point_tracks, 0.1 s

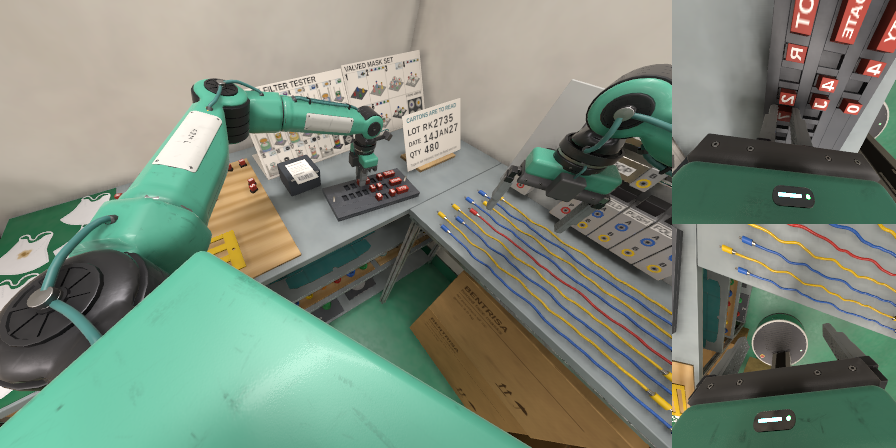R 373 -20 441, 0 63 78, 87 38 -31, 110. L 88 -155 797, 0 63 77, 37 72 -59, 19. Base. Head 29 51. Camera 563, 0 -63 -78
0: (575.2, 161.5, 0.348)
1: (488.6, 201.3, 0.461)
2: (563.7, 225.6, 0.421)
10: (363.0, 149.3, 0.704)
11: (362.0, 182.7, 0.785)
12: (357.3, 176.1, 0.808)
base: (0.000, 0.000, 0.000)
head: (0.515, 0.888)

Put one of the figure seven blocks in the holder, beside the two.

0: (575.0, 161.4, 0.348)
1: (488.6, 201.2, 0.461)
2: (563.6, 225.5, 0.421)
10: (363.1, 149.3, 0.704)
11: (362.9, 183.8, 0.782)
12: (356.6, 175.0, 0.812)
